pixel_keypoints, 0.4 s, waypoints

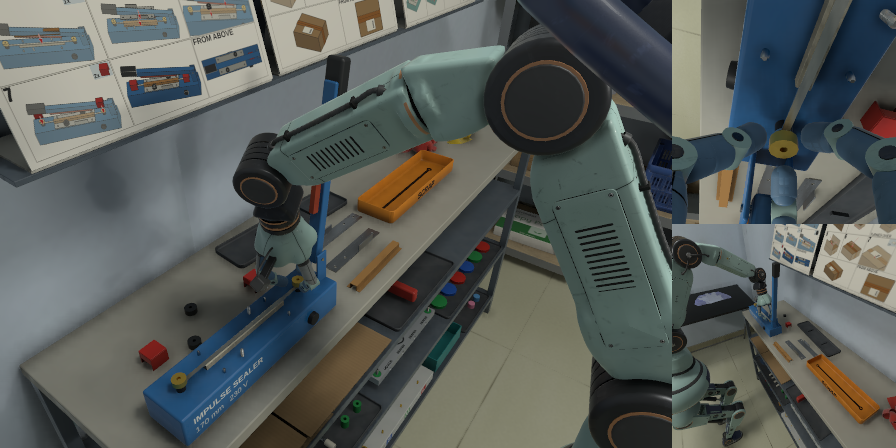R -68 89 844, 8 63 77, -65 -55 52, 27, tips 0 -22 147, 19 11 147, -18 11 147. Base. Camera 1489, 1 -82 -57

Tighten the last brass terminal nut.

R468513504477582517448574487t500500500i500500500m500500500
